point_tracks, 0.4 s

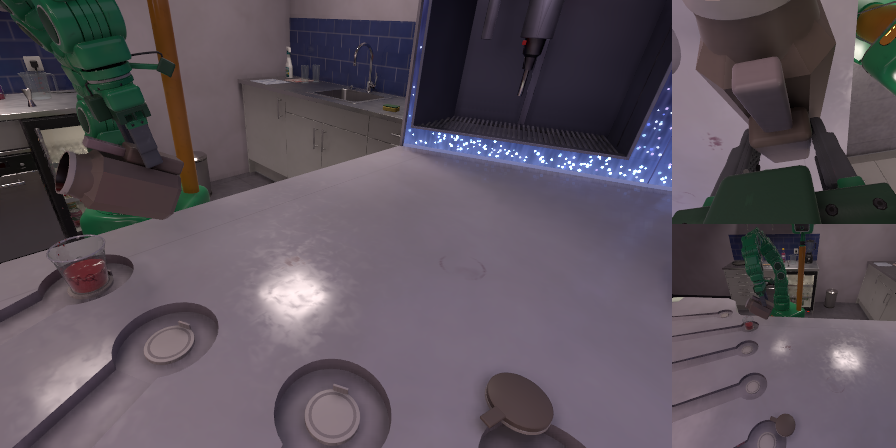R -345 -126 633, 9 79 60, -69 -38 61, 52. Camera 1370, 4 -87 -49
0: (113.0, 85.3, 0.560)
1: (152.1, 158.8, 0.611)
2: (137.7, 148.4, 0.655)

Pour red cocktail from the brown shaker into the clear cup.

0: (156.0, 80.6, 0.584)
1: (170.5, 155.6, 0.616)
2: (156.6, 147.2, 0.654)
